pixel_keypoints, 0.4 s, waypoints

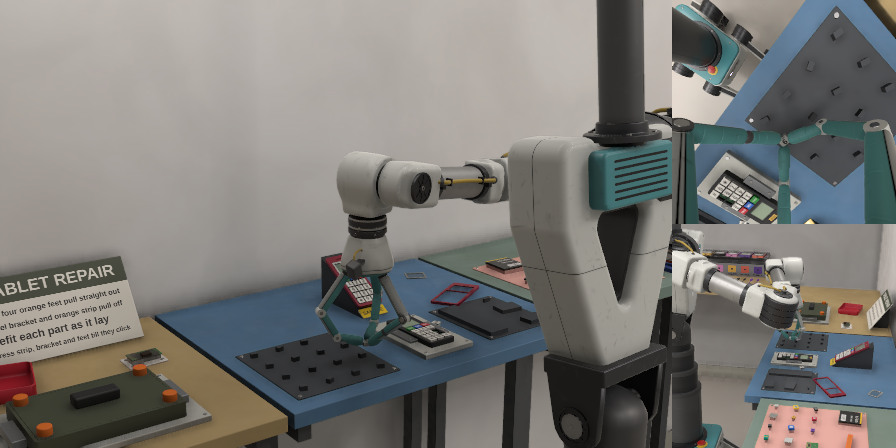R 49 211 1513, 0 96 26, -70 -19 69, 11, tips 0 -11 167, 11 6 167, -10 6 167. Base. Camera 608, -1 -97 -26

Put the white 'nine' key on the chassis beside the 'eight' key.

R593568542596672545587667538t500502499i498498498m503498498 B500500500
